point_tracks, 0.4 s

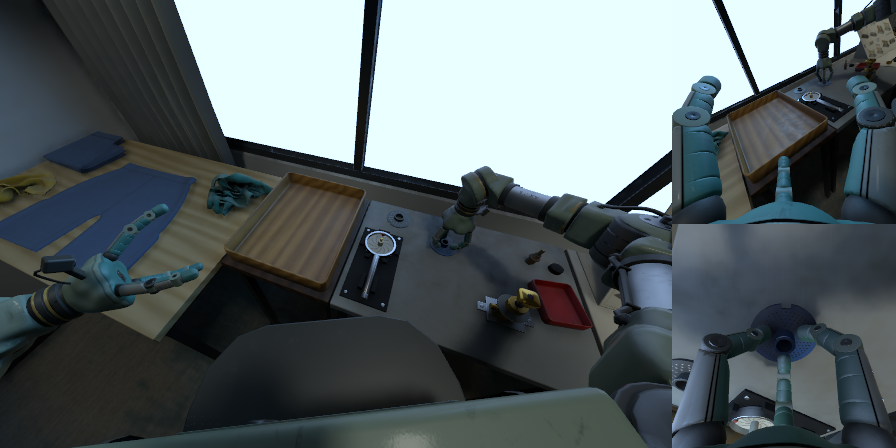R 362 59 740, 0 66 75, -19 74 -65, 35, tips 0 -26 146, 22 12 146, -22 13 146. L -282 50 411, 78 -41 46, 61 38 -70, 142, tips 0 82 147, 71 -41 147, -71 -41 147. Base. Camera 615, 0 -66 -75
0: (459.6, 216.0, 0.650)
1: (443.3, 234.4, 0.758)
2: (445.5, 247.5, 0.723)
3: (0.000, -0.026, 0.146)
4: (0.022, 0.012, 0.146)
5: (-0.022, 0.013, 0.146)
10: (98.0, 286.0, 0.355)
11: (187.9, 274.0, 0.354)
12: (176.3, 232.4, 0.467)
13: (0.000, 0.082, 0.147)
14: (0.071, -0.041, 0.147)
15: (-0.071, -0.041, 0.147)
base: (0.000, 0.000, 0.000)

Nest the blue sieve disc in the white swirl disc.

0: (459.6, 216.1, 0.650)
1: (443.5, 235.9, 0.754)
2: (445.2, 246.1, 0.727)
3: (0.000, -0.019, 0.146)
4: (0.016, 0.009, 0.146)
5: (-0.016, 0.010, 0.146)
10: (98.0, 286.0, 0.355)
11: (187.9, 274.1, 0.354)
12: (176.2, 232.4, 0.467)
